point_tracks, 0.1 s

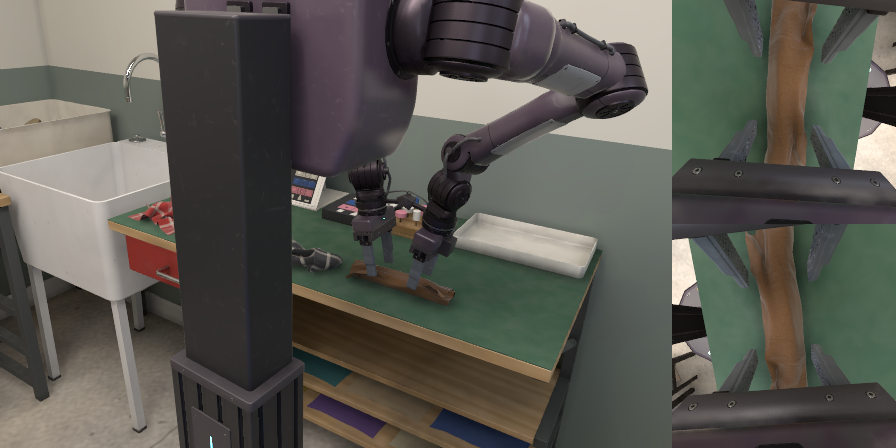R 180 111 1165, -20 85 48, 55 -31 78, 67. L 99 89 1215, 16 95 28, -54 31 -78, 68. Base. Camera 1404, 2 -92 -38
0: (435.5, 227.1, 1.107)
1: (410.4, 283.0, 1.131)
2: (428.0, 267.3, 1.199)
10: (372.0, 211.6, 1.182)
11: (369.6, 270.5, 1.181)
12: (388.6, 255.8, 1.249)
base: (0.000, 0.000, 0.000)

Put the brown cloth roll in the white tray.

0: (436.5, 221.9, 1.106)
1: (413.4, 276.1, 1.137)
2: (426.9, 264.2, 1.189)
10: (372.8, 206.7, 1.180)
11: (372.8, 263.9, 1.187)
12: (387.2, 252.9, 1.239)
